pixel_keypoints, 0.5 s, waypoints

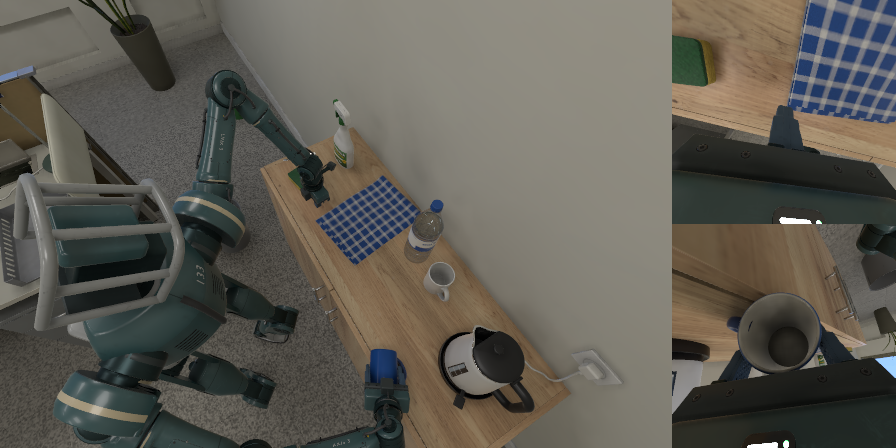R 135 417 924, 7 -28 96, -100 -3 6, 78. L -64 -73 1153, 6 46 89, 55 72 -41, 0. Camera 1855, -3 -48 -88

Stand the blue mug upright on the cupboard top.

R553765476565716480534712480 L481455493486488491482479495
